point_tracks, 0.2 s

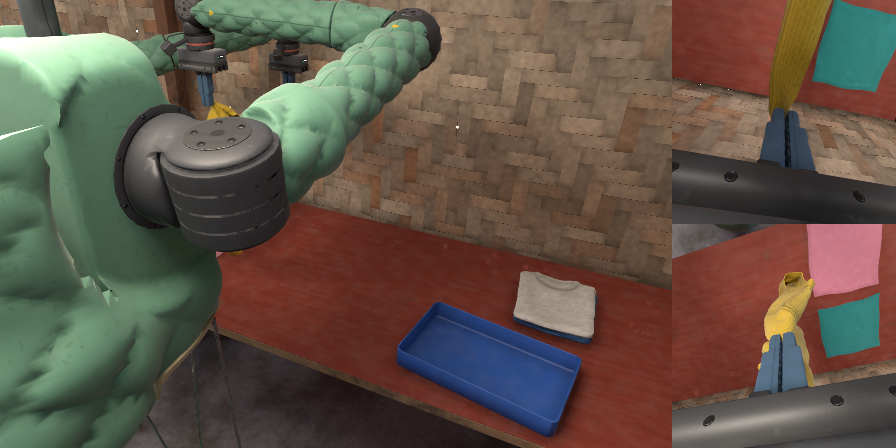R -312 -300 1214, 0 87 49, -88 -23 41, 1. L -141 -394 1526, 0 87 49, -89 -23 40, 2. Base. Camera 1644, 0 -87 -49
0: (199.9, 47.8, 1.156)
1: (210.0, 99.9, 1.210)
2: (203.2, 98.8, 1.219)
10: (287.1, 53.0, 1.467)
11: (285.7, 93.3, 1.531)
12: (291.9, 94.2, 1.522)
base: (0.000, 0.000, 0.000)

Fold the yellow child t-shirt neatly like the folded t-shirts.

0: (199.2, 47.7, 1.155)
1: (209.2, 99.8, 1.209)
2: (202.7, 98.8, 1.218)
10: (287.0, 52.6, 1.467)
11: (285.8, 93.0, 1.530)
12: (291.7, 93.9, 1.521)
